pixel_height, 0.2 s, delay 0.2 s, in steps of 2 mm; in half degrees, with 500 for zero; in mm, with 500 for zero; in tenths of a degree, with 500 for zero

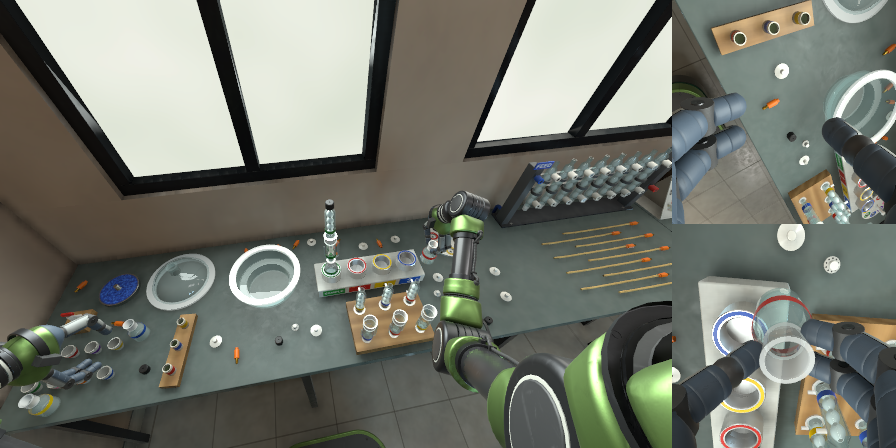R 319 722 566, 2 100 -4, 36 -5 -93, 22, tips 0 -20 145, 12 19 146, -12 18 146. L -485 581 192, 10 91 39, 22 -40 89, 48, tips 0 33 146, 12 -32 147, -12 -32 147. Base. Camera 1692, 0 74 67, 100 0 0

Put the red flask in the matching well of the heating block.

R426244485500495500485t500520492i500482493m500483494 L095347555500500500501t500500500i500500500m500500500 B500500500
